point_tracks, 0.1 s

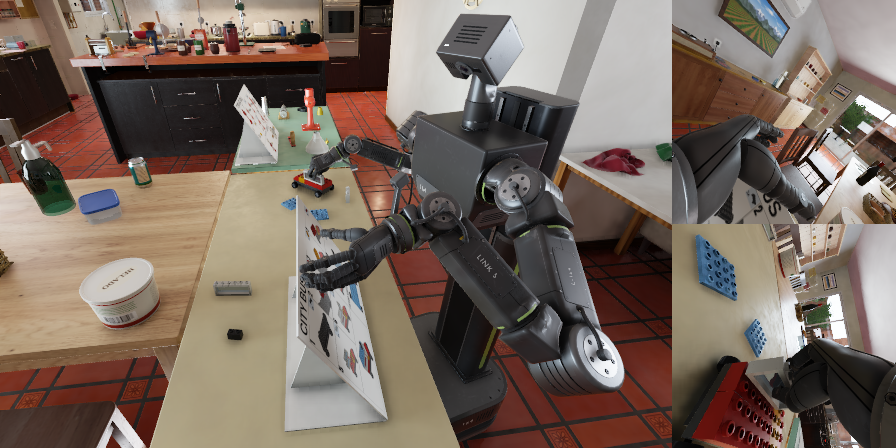R -90 -187 1355, -49 50 72, -74 20 -64, 0, tips 12 32 103, 20 39 104, 6 43 105, -9 36 47, -18 35 43. L -30 42 536, -94 6 33, 25 -54 80, 81, tips 13 10 103, 18 -89 104, 3 -89 105, -11 -90 102, -24 -88 86. Base. Camera 1425, -1 -83 -55
0: (326.6, 156.6, 1.268)
1: (314.4, 175.6, 1.361)
2: (310.4, 176.1, 1.348)
3: (0.012, 0.032, 0.103)
4: (0.020, 0.039, 0.104)
5: (0.006, 0.043, 0.105)
6: (-0.009, 0.036, 0.047)
7: (-0.018, 0.035, 0.043)
10: (392.0, 246.7, 0.496)
11: (324.5, 231.8, 0.576)
12: (305.6, 270.7, 0.495)
13: (0.013, 0.010, 0.103)
14: (0.018, -0.089, 0.104)
15: (0.003, -0.089, 0.105)
16: (-0.011, -0.090, 0.102)
17: (-0.024, -0.088, 0.086)
base: (0.000, 0.000, 0.000)

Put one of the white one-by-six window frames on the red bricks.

0: (326.6, 157.1, 1.270)
1: (314.4, 176.0, 1.362)
2: (310.4, 176.6, 1.350)
3: (0.018, 0.061, 0.088)
4: (0.015, 0.028, 0.098)
5: (0.004, 0.032, 0.098)
10: (391.8, 246.3, 0.496)
11: (324.4, 231.5, 0.577)
12: (305.4, 270.3, 0.496)
